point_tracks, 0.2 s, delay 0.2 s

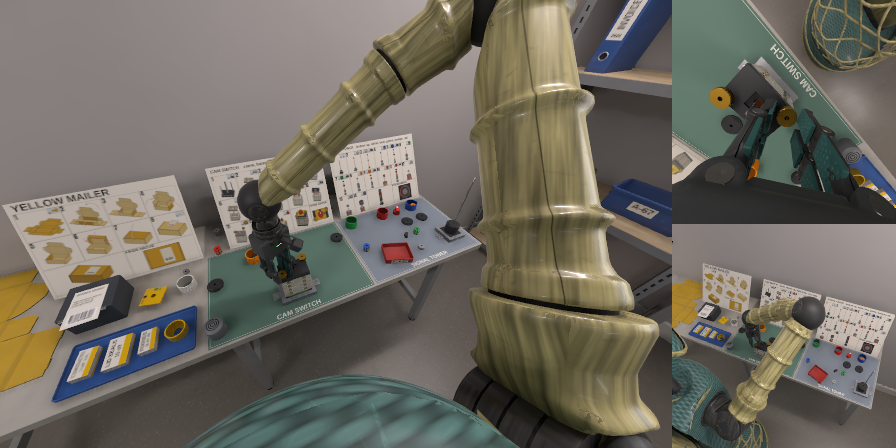R -156 126 614, 0 75 66, -59 53 -60, 31. Base. Camera 637, 0 -75 -66
0: (269.5, 237.9, 0.535)
1: (284.8, 262.9, 0.629)
2: (270.8, 275.2, 0.599)
base: (0.000, 0.000, 0.000)

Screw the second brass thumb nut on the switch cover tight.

0: (268.3, 240.9, 0.529)
1: (276.5, 264.5, 0.627)
2: (277.8, 279.5, 0.590)
